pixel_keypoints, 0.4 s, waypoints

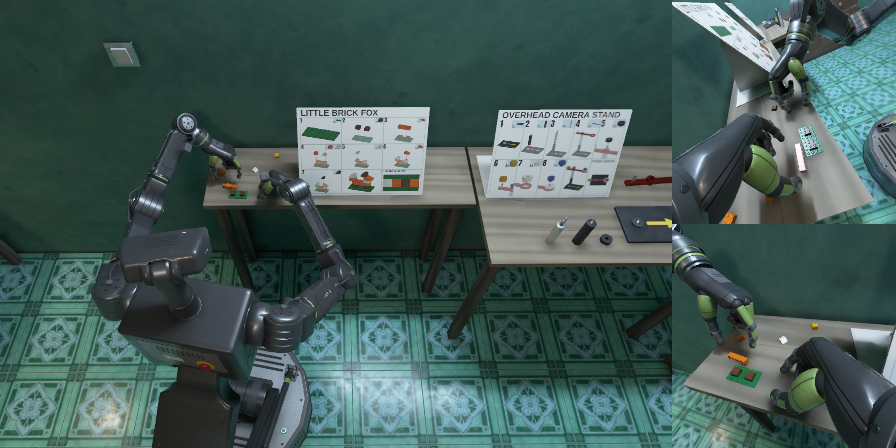R -255 -113 1625, -65 41 64, 3 -83 55, 16, tips 15 25 125, 16 68 125, 6 44 74, -10 40 66, -21 39 60. L -371 -165 1640, 3 76 65, -100 7 -3, 40, tips 15 -9 124, 15 -85 125, 7 -44 74, -10 -40 66, -21 -39 60. Base. Camera 2108, 0 -55 -84

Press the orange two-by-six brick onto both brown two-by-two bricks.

R445424500424453502425445498t500501500i500500500m500500499r500500500l500500500 L387385498385427504399429501t500500500i500500500m500500500r500500500l500500500 B500499500
